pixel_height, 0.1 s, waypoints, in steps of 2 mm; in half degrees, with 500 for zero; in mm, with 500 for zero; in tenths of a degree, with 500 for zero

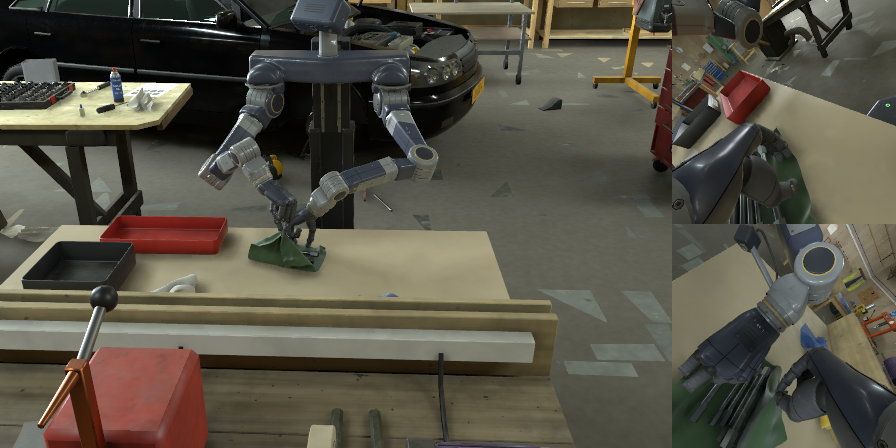R -159 806 1695, -6 98 -18, 95 0 -32, 0, tips 15 40 123, 16 54 124, 7 45 63, -11 43 56, -22 42 51. L -115 905 1793, -2 100 1, 93 2 -36, 30, tips 15 -24 124, 24 -69 125, 7 -69 125, -10 -40 66, -21 -39 59. Base. Camera 1744, 0 43 90, 100 1 0

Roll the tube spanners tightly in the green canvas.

R282226469501500500500t504523490i505477488m500499501r501499501l500500500 L300244416500499499501t500500500i500500500m500500500r500500500l500500500 B500500500
